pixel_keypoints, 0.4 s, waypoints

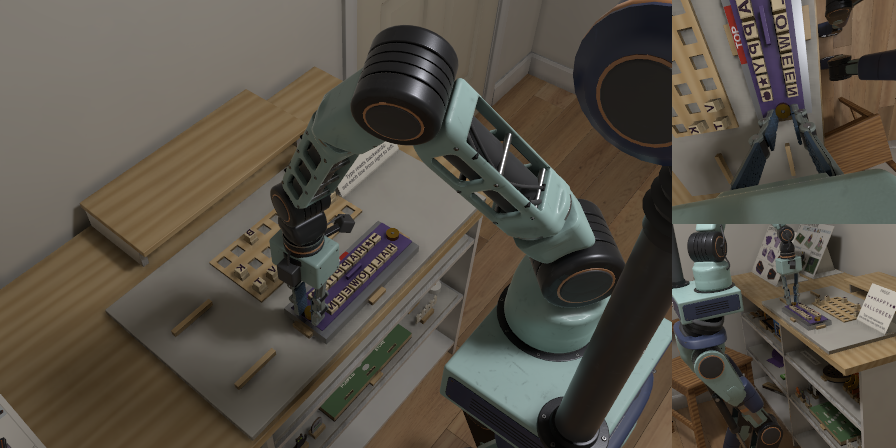R -47 146 1238, 2 66 76, 81 44 -40, 24. Base. Camera 1095, -2 -66 -76

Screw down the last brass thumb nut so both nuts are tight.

R468560501466613501477632501 B500500500
